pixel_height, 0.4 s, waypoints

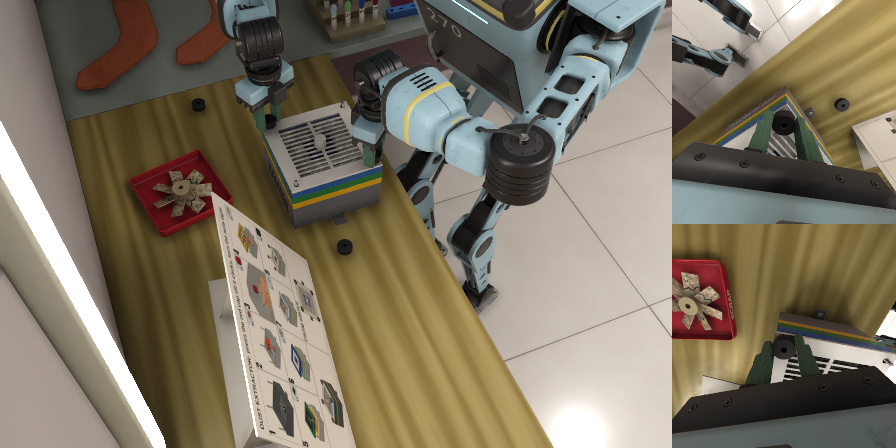R -134 1097 1056, -1 100 0, 69 1 72, 30. L 76 1097 965, 0 100 0, -44 0 -90, 30. Base. Camera 1240, 0 81 59, 100 0 0

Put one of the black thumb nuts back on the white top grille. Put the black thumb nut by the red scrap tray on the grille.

R268120141501481500510 L373154141501481500510 B500500500
